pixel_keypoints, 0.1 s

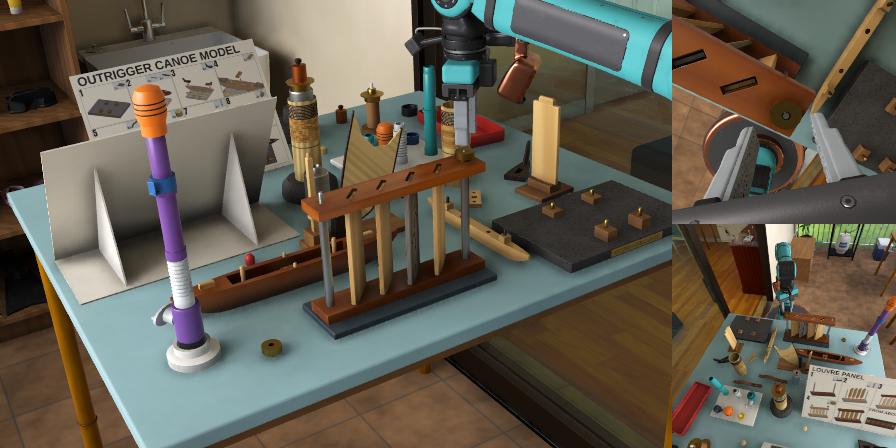R 204 -145 1338, 7 90 44, 33 -44 84, 46. Camera 724, -7 -90 -44

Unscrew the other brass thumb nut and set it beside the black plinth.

R626271511621392512633371510
